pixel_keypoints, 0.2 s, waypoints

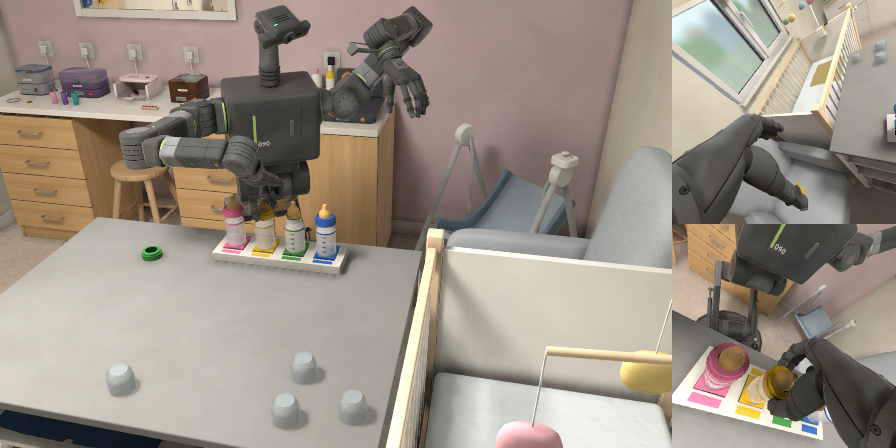R -190 -36 1572, 2 88 48, 39 -44 81, 50, tips 15 13 125, 24 78 126, 6 78 126, -10 40 66, -22 39 59. L 176 -302 1615, 10 94 33, -47 -25 85, 96, tips 15 12 123, 21 -106 124, 4 -106 125, -13 -107 122, -28 -104 102. Base. Camera 848, -2 -88 -47

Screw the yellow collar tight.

R423418501422487506431475497t502526495i498487498m500488497r500500497l501500497 L561262500 B500500500
